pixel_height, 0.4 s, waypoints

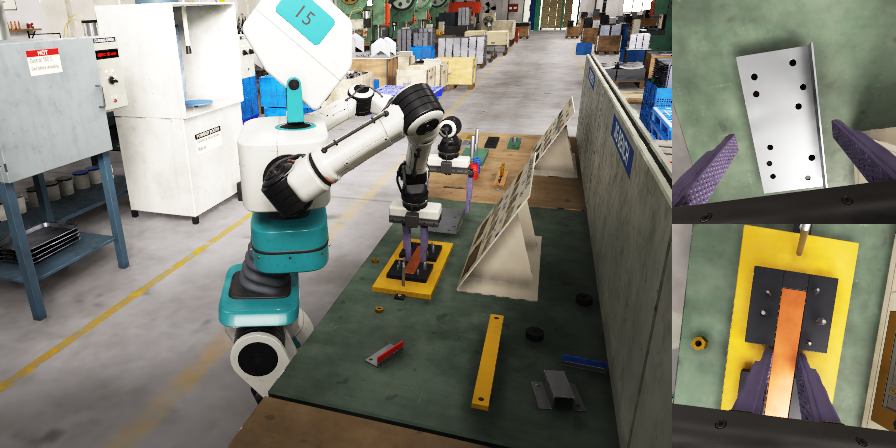R 197 636 1369, 6 98 16, 94 0 -35, 30. L 339 606 1691, 0 100 0, 94 0 -35, 124. Base. Camera 668, -1 36 93, 100 3 0

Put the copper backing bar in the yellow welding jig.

R415257030500500500512 L445214032 B500500500
